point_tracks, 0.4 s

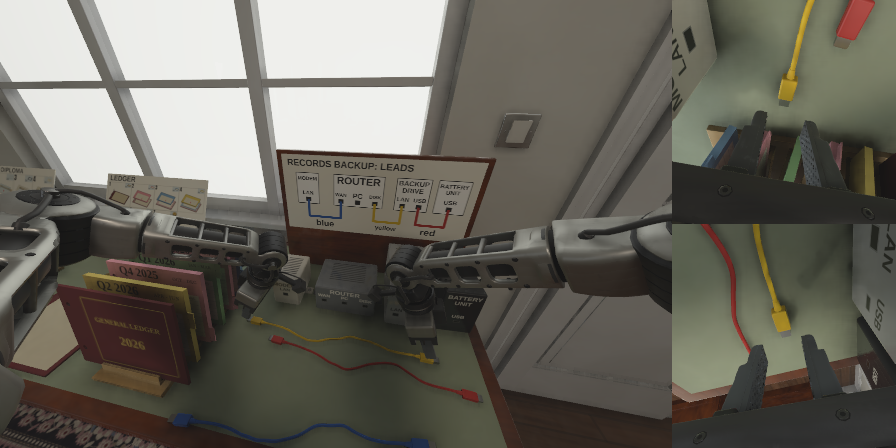R 198 253 477, 35 85 39, 25 -49 84, 34. L -209 206 558, -39 73 55, -26 49 -83, 33. Base. Camera 520, 0 -87 -50
0: (416.4, 301.6, 0.430)
1: (429.2, 354.2, 0.454)
2: (426.8, 330.8, 0.499)
10: (261.0, 276.8, 0.492)
11: (244.6, 314.5, 0.536)
12: (256.8, 297.7, 0.580)
base: (0.000, 0.000, 0.000)

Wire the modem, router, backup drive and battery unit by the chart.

0: (415.2, 310.5, 0.440)
1: (428.1, 360.7, 0.466)
2: (425.2, 337.6, 0.510)
10: (265.7, 284.9, 0.508)
11: (249.4, 321.3, 0.551)
12: (260.2, 304.9, 0.594)
